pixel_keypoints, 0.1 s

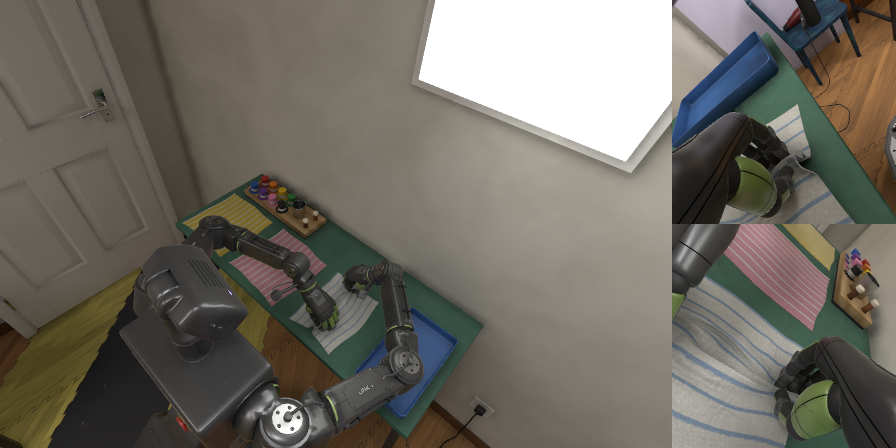R 61 231 1259, -4 69 73, -74 -51 44, 2, tips 17 47 116, 21 60 122, 4 69 123, -12 70 122, -28 72 109. L -56 318 1167, -4 70 72, -75 -50 44, 6, tips 17 -46 116, 20 -63 122, 4 -73 123, -13 -75 121, -28 -77 109. Base. Camera 1076, 5 -69 -72

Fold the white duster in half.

R520570502518601503516599499t501510496i500486496m500491500r500492500l500493500 L482618502479645500483650504t501490496i500515496m500511499r500511500l500511500 B500500500
